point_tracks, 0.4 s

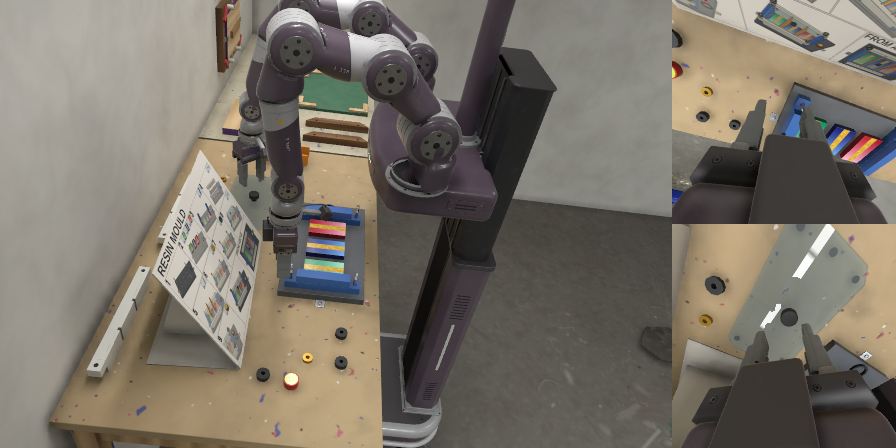R -239 -131 1457, -11 77 63, 73 -37 57, 48. L -119 88 1148, -10 78 62, -12 -63 77, 48. Base. Camera 922, 11 -78 -62
0: (250.9, 140.0, 1.381)
1: (240.8, 180.7, 1.437)
2: (260.5, 173.2, 1.476)
10: (284.0, 220.8, 1.074)
11: (281.1, 252.4, 1.174)
12: (282.5, 273.2, 1.123)
base: (0.000, 0.000, 0.000)

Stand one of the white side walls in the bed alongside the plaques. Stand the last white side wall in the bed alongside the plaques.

0: (251.2, 140.0, 1.380)
1: (241.0, 180.7, 1.436)
2: (260.7, 173.2, 1.475)
10: (284.5, 221.0, 1.073)
11: (281.5, 252.6, 1.174)
12: (282.8, 273.5, 1.122)
base: (0.071, 0.015, 0.003)
